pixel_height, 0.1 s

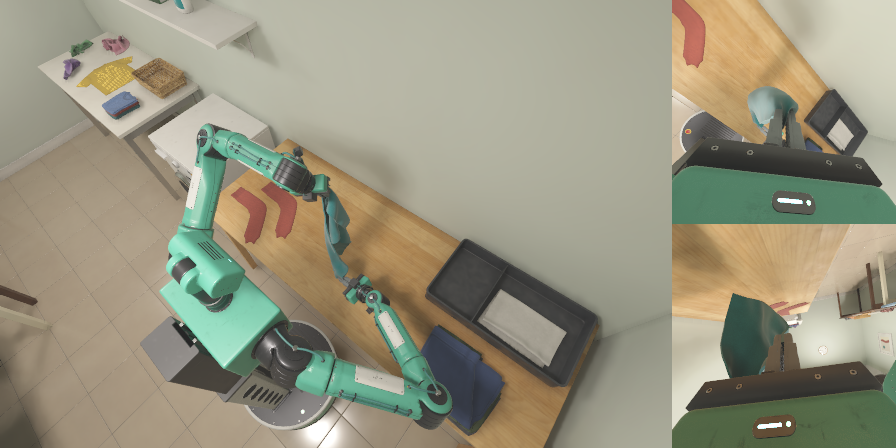R -78 1238 510, -65 43 63, -69 0 -72, 3. L -106 801 622, 32 88 36, 95 -28 -16, 6. Base. Camera 1415, -7 84 53, 100 8 0

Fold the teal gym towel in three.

R342277205493504493497 L323190610496493499501 B500500500
